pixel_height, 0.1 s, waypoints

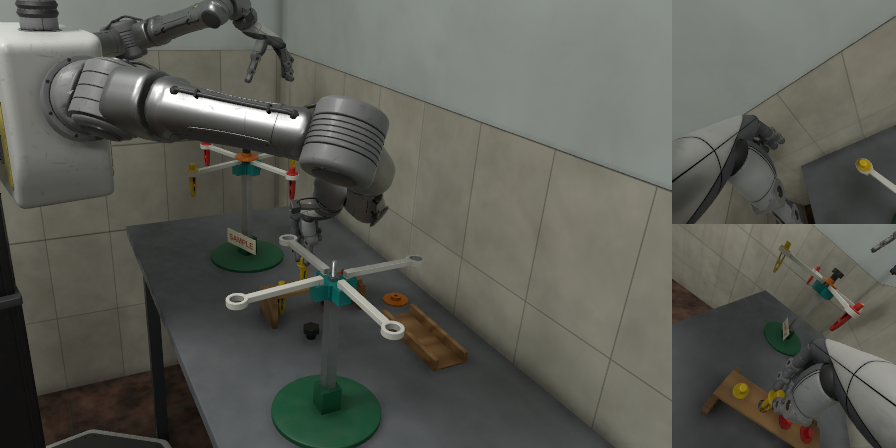R -39 566 1160, 0 100 0, -45 0 89, 5, tips 17 39 134, 26 61 135, 6 58 134, -11 44 69. L -163 274 1639, 0 100 0, -80 0 -60, 104, tips 9 10 133, 25 -112 135, 7 -113 135, -11 -113 131. Base. Camera 705, 2 39 92, 100 -5 0

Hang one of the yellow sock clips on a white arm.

R313226216501500501495t500511496i498493498m500496499r500500497 L269076432500500500500 B500500500
